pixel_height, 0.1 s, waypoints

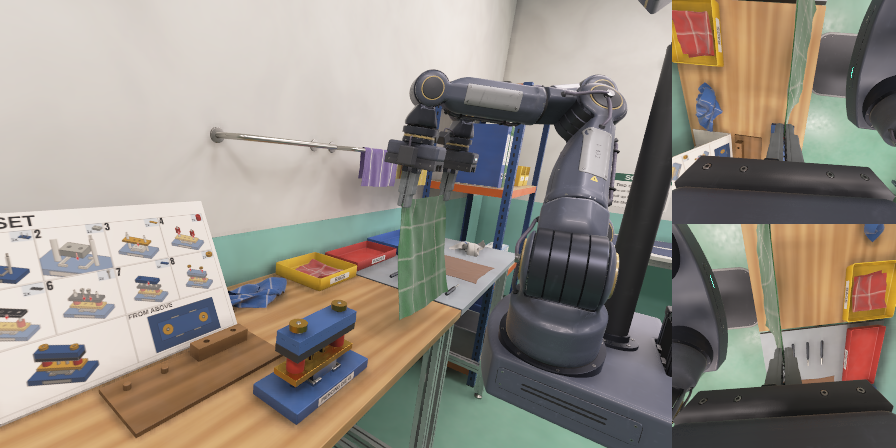R 298 89 920, -6 100 5, -79 -8 60, 2. L 155 89 731, -7 100 5, 79 9 -60, 2. Base. Camera 406, 2 20 98, 100 -9 0

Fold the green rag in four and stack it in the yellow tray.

R445202299497500496498 L406209299496500496502 B500500500
